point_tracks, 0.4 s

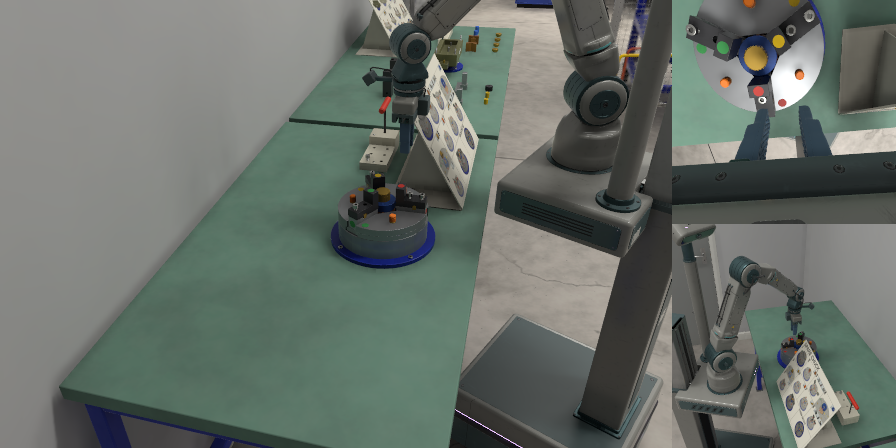R 157 -178 1360, 3 83 55, 30 -53 79, 29. Base. Camera 1679, -4 -84 -55
0: (407.4, 91.6, 1.294)
1: (403.4, 147.8, 1.340)
2: (407.9, 138.4, 1.379)
base: (0.000, 0.000, 0.000)

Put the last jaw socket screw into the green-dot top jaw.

0: (397.2, 51.1, 1.322)
1: (393.4, 107.5, 1.369)
2: (398.9, 99.3, 1.407)
